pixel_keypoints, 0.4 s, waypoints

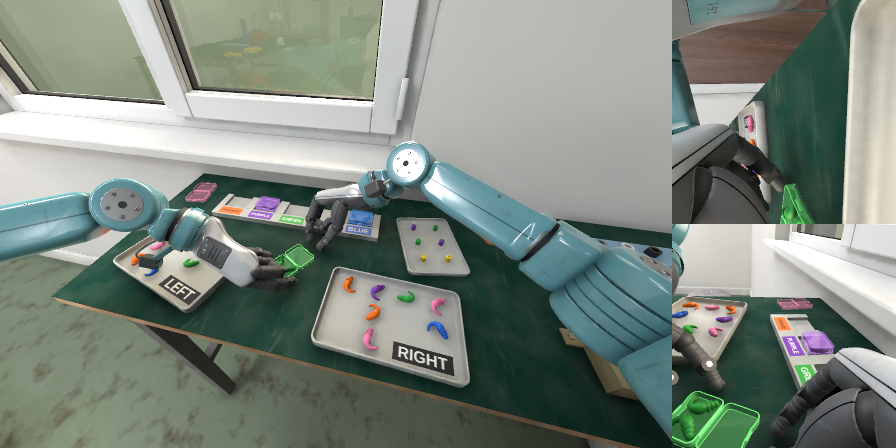R -39 32 467, -40 88 25, -71 -47 52, 5, tips 15 32 125, 16 62 126, 7 44 74. L -105 78 424, 50 20 84, -70 -47 53, 40, tips 14 -9 124, 15 -85 126, 7 -44 74. Base. Camera 356, 0 -74 -67

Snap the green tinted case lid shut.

R504439501485528498474517504t500500500i499500500m500500500 L379557501433552496450576505t501494500i500504500m500500500
